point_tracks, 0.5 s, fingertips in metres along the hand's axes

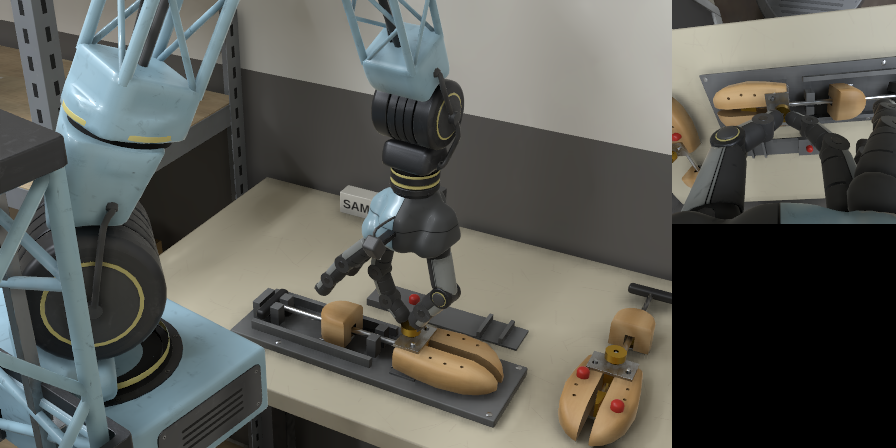R 95 110 1231, 0 88 48, -79 -29 53, 2, tips 0 -13 176, 30 117 163, 0 12 178, -30 117 163. Camera 795, -1 -87 -49
0: (412.2, 227.3, 1.173)
1: (416.0, 311.8, 1.225)
2: (401.9, 306.1, 1.237)
3 thumb: (0.000, -0.013, 0.176)
4 index: (0.030, 0.117, 0.163)
5 middle: (0.000, 0.012, 0.178)
6 ring: (-0.030, 0.117, 0.163)

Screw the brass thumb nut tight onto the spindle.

0: (414.4, 227.9, 1.174)
1: (410.7, 313.8, 1.223)
2: (411.3, 305.1, 1.241)
3 thumb: (0.000, 0.003, 0.168)
4 index: (0.030, 0.101, 0.173)
5 middle: (0.000, -0.015, 0.165)
6 ring: (-0.030, 0.102, 0.173)
